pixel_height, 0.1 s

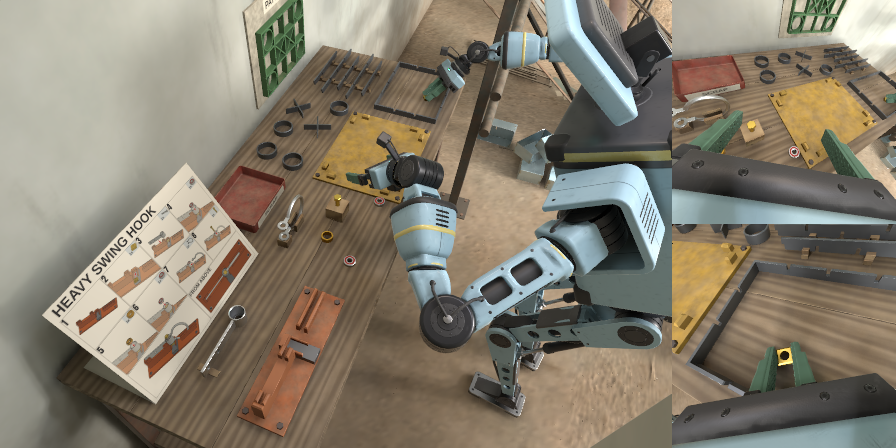R 327 984 1399, -70 71 -12, -17 1 99, 21. L 92 812 852, -43 58 70, 85 -1 53, 110. Base. Camera 1001, 1 77 64, 100 -1 0

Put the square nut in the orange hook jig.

R428091027500500500480
